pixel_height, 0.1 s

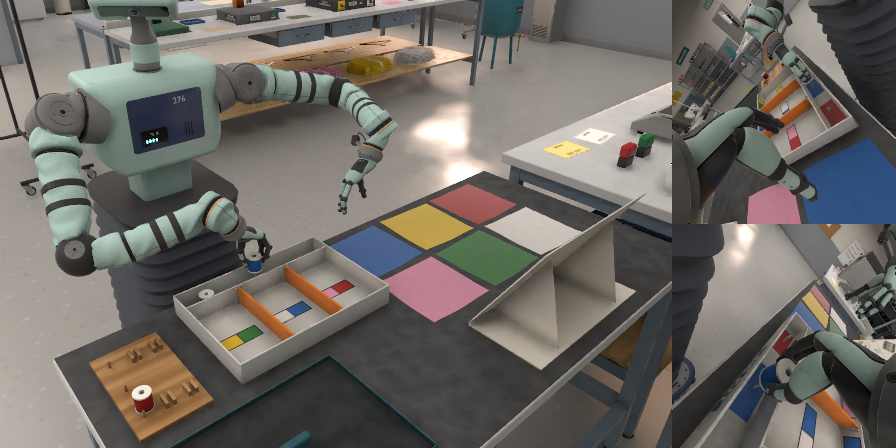R -208 777 1176, 0 100 0, 76 1 65, 28, tips 12 19 104, 18 59 105, 4 61 105. L 42 681 1301, 0 100 0, 60 0 80, 81, tips 13 10 103, 18 -89 104, 3 -89 105. Base. Camera 856, 0 50 87, 100 0 0

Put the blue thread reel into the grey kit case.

R253261073500500500485t501517496i500490497m500494499 L352201176 B500500500
